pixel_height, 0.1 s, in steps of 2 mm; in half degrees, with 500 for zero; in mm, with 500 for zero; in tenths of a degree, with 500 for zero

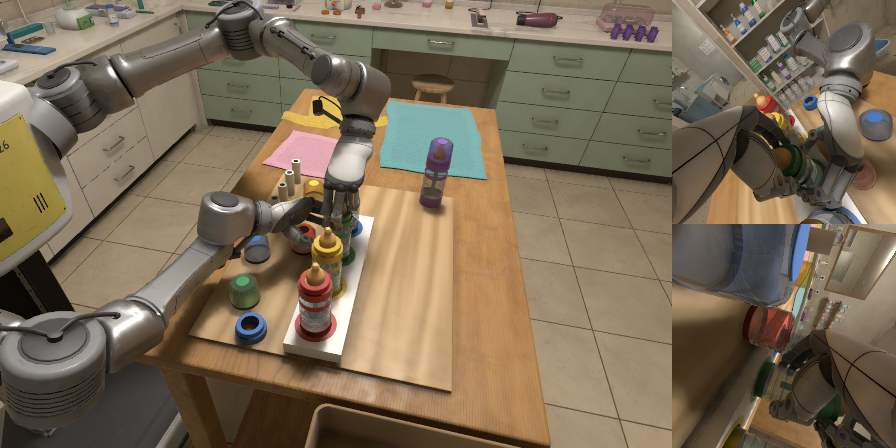R 12 569 625, 87 40 -29, 32 0 95, 48, tips 13 19 134, 25 83 136, 6 82 135, -11 82 132. L 16 496 624, 0 100 -1, 24 1 97, 48, tips 13 -17 134, 25 -81 136, 7 -81 136, -11 -47 60. Base. Camera 1499, 1 64 77, 100 -2 0

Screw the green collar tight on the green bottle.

R334240465500498500501t500500500m500500500r500500500 L337212502500501500501t500500500i500500500m500500500r500500500 B500500500
